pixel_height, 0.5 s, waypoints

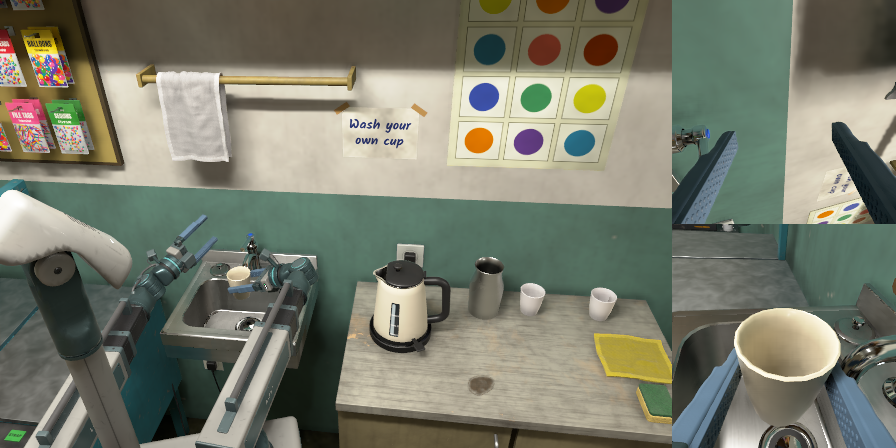R -324 1000 1254, -86 39 34, 36 0 93, 62. L -404 851 1316, 54 -24 81, -13 -97 -20, 80. Camera 1130, -2 54 84, 100 3 0

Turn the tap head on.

R241299063500500500490 L211248212500500499500
